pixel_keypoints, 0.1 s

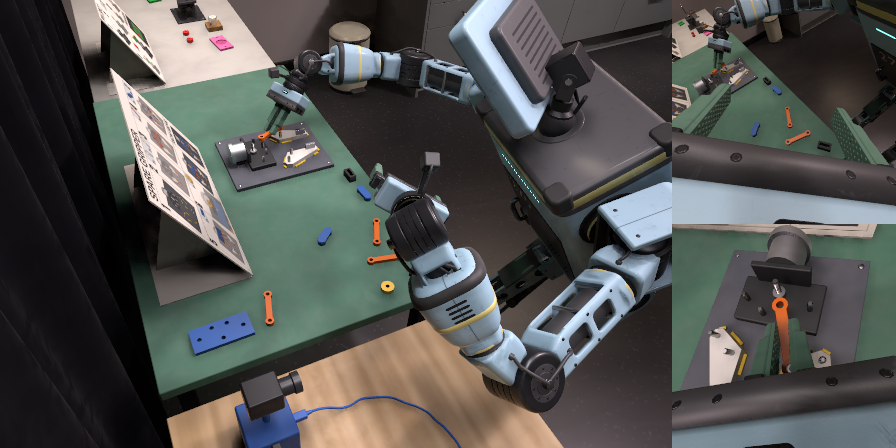R -183 -267 1507, -50 86 8, -74 -48 47, 12. L 125 -66 951, 5 -36 93, 88 46 13, 110. Base. Camera 938, 1 -71 -70

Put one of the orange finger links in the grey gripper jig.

R456303500437362503433357499
